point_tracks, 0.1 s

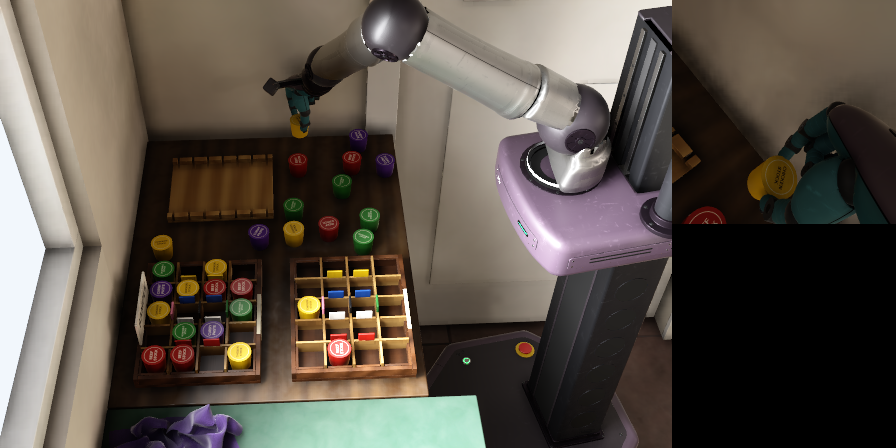R -77 -219 1865, -1 69 72, -39 -67 63, 22, tips 15 22 125, 15 72 126, 6 44 67, -9 41 60, -22 41 53. Base. Camera 1287, 0 -69 -72
0: (296.9, 70.8, 1.778)
1: (301.9, 123.7, 1.852)
2: (294.6, 111.9, 1.878)
3: (0.015, 0.022, 0.125)
4: (0.015, 0.072, 0.126)
5: (0.006, 0.044, 0.067)
6: (-0.009, 0.041, 0.060)
7: (-0.022, 0.041, 0.053)
base: (0.000, 0.000, 0.000)

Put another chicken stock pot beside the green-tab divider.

0: (298.8, 77.0, 1.747)
1: (304.0, 127.9, 1.826)
2: (297.3, 120.9, 1.842)
3: (0.016, 0.029, 0.124)
4: (0.016, 0.065, 0.125)
6: (-0.010, 0.042, 0.059)
7: (-0.021, 0.041, 0.053)
